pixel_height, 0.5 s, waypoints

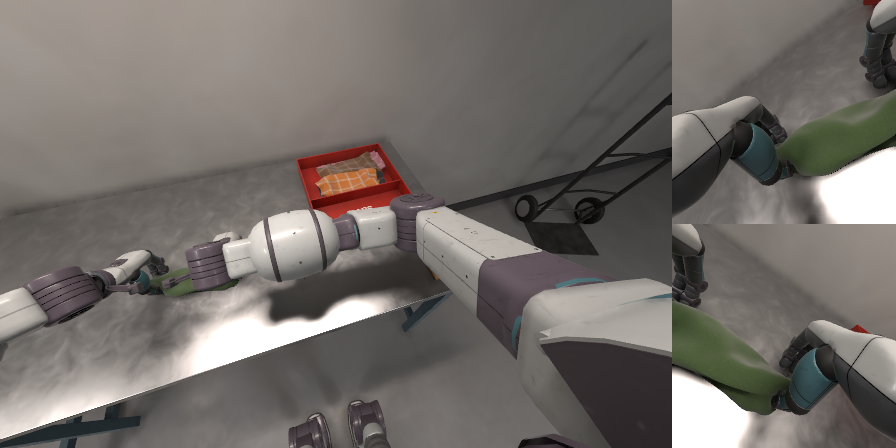R -297 652 318, 0 100 1, -26 -1 97, 44, tips 21 24 153, 30 89 155, 6 89 155. L -506 652 263, 1 100 -1, 27 -1 -96, 26, tips 21 -35 153, 30 -82 155, 6 -82 154. Base. Head -14 54. Camera 673, 0 81 58, 100 0 0

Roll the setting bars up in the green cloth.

R237262022501499500499t501500501i500500500m500500500 L159281016500500501474t503468489i499522493m501511497 B500500500 E501500
